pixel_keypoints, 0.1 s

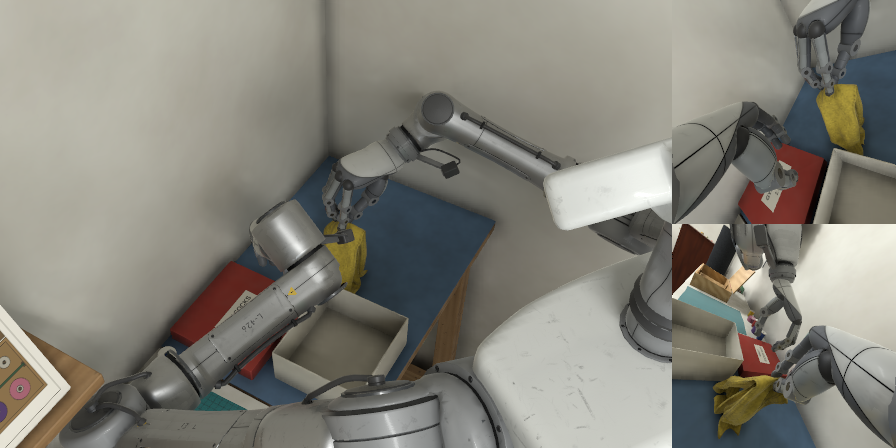R 11 -8 1382, -36 76 55, -83 2 -56, 0, tips 17 41 134, 27 55 136, 2 53 135, -11 49 130. L -84 74 1323, 1 68 73, 33 69 -65, 42, tips 14 -21 134, 25 -79 135, 6 -80 135, -11 -81 131. Base. Camera 1132, -1 -68 -73

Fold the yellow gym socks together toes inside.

R541408513524489517512491516t504535482i492477488m503490494r500502501 L443491500453585501443548499t500500500i500500500m500500500r500500500 B500500500
